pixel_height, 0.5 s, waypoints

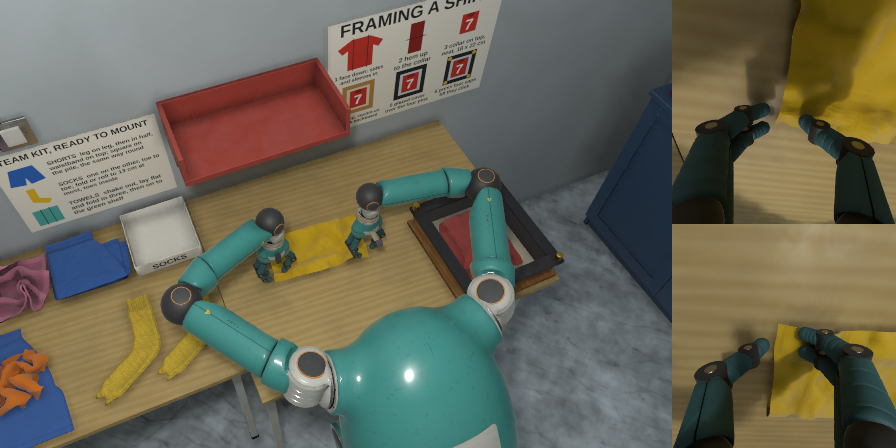R 99 1463 979, 0 100 -1, -89 -1 -45, 31, tips 0 -25 146, 12 23 147, -12 23 147. L -153 1459 894, 0 100 -1, 90 1 43, 31, tips 0 25 145, 12 -23 147, -12 -24 147. Base. Camera 1491, 1 81 59, 100 -1 0

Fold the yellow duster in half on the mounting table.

R364248022500503500499t500501500i500499500m500500500 L275271029500503500499t500500500i500501500m500501500
